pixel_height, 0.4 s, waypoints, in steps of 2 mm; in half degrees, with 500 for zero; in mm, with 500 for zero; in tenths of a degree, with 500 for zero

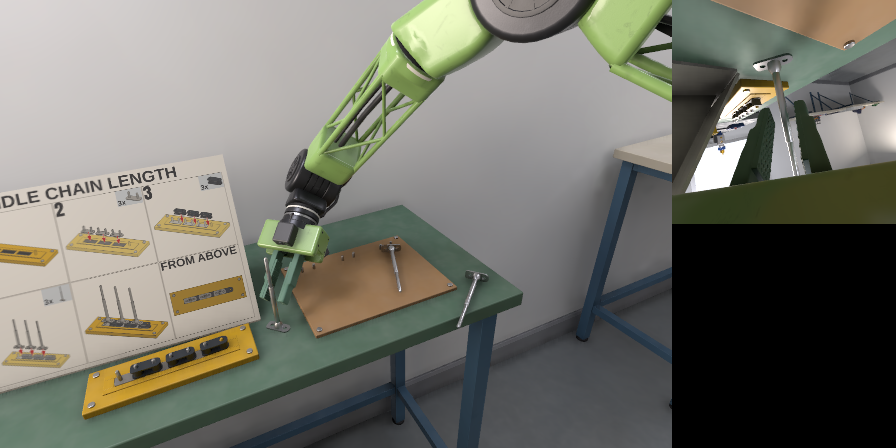R -138 422 528, -32 59 -74, 92 0 -39, 24. Base. Camera 1299, -4 47 88, 100 8 0

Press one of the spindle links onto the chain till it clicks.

R271295445548500480500 B500500500
